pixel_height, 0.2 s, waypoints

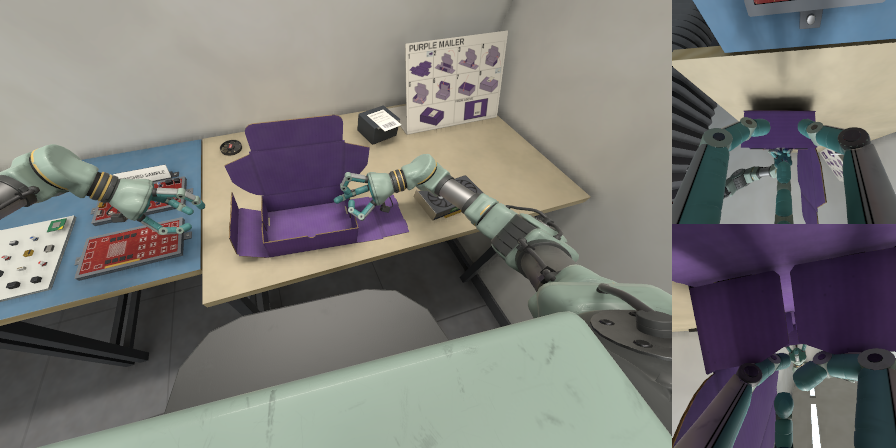R 9 540 454, -94 32 -13, -9 -59 -80, 10, tips 0 0 146, 17 10 108, -17 9 108. L -365 505 374, 64 76 13, -55 32 77, 52, tips 0 27 147, 23 -13 146, -42 -24 146. Base. Head -13 55. Camera 628, 0 82 57, 100 0 0

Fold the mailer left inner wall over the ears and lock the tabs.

R338201082500500501504t500496502i503499502m500500500 L202221083501502490501i500500500m500500500 B500500500 E501500
